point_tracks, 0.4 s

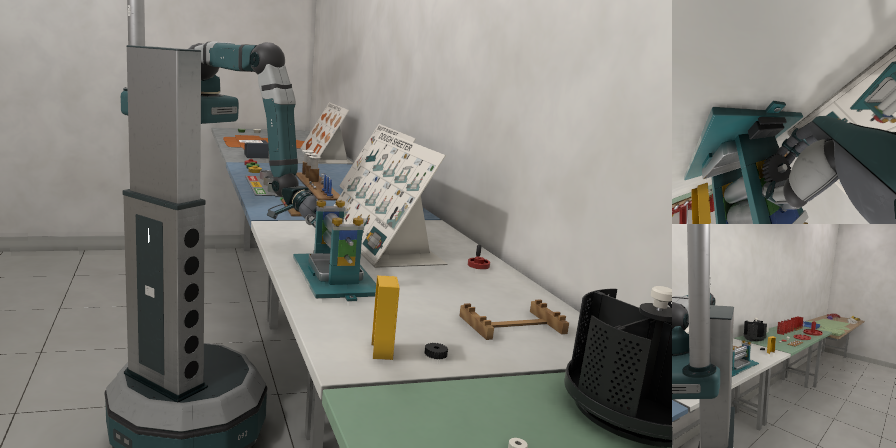R -25 20 1668, 22 27 -94, 74 57 34, 40, tips 15 18 124, 21 74 125, 4 73 125. Base. Camera 1389, 6 -96 -26
0: (316.6, 218.6, 1.780)
1: (316.8, 224.2, 1.657)
2: (333.8, 237.2, 1.678)
3: (0.015, 0.018, 0.124)
4: (0.021, 0.074, 0.125)
5: (0.004, 0.073, 0.125)
base: (0.000, 0.000, 0.000)

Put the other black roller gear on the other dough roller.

0: (314.1, 213.3, 1.809)
1: (312.1, 219.2, 1.685)
2: (333.2, 233.9, 1.711)
3: (0.015, 0.012, 0.124)
4: (0.021, 0.081, 0.125)
5: (0.004, 0.082, 0.125)
